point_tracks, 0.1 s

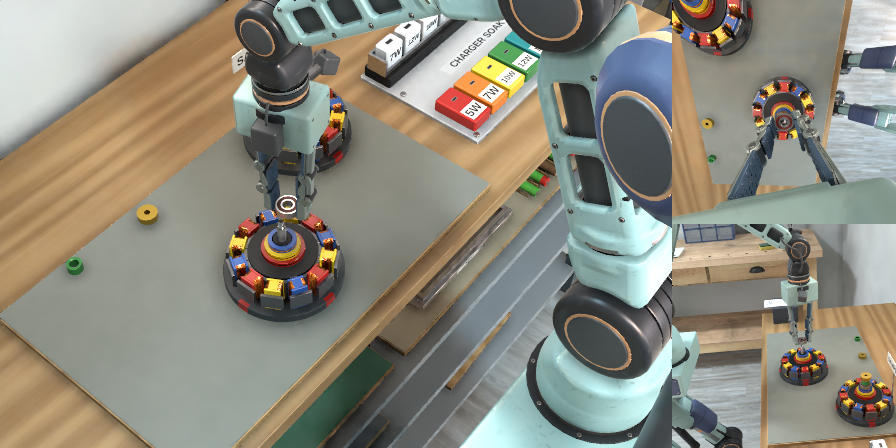R -61 -33 1258, 0 63 77, 92 29 -24, 30. Base. Camera 1106, 0 -64 -77
0: (282.4, 128.6, 1.165)
1: (268.3, 190.5, 1.264)
2: (305.1, 202.1, 1.252)
base: (0.000, 0.000, 0.000)

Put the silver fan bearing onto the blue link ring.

0: (276.0, 135.1, 1.163)
1: (273.0, 200.2, 1.258)
2: (287.6, 204.9, 1.253)
